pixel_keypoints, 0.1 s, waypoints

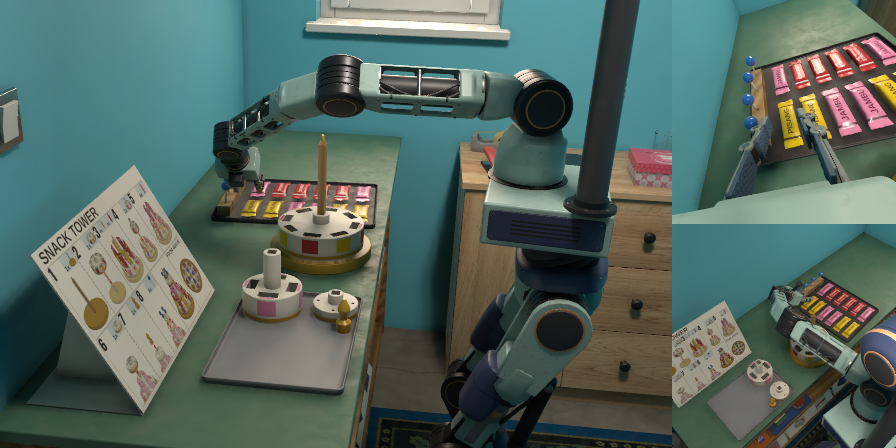R -220 -95 1957, 4 30 95, 100 5 -6, 45. Base. Camera 1518, 2 -92 -39

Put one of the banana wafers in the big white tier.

R405422502398447502424449502
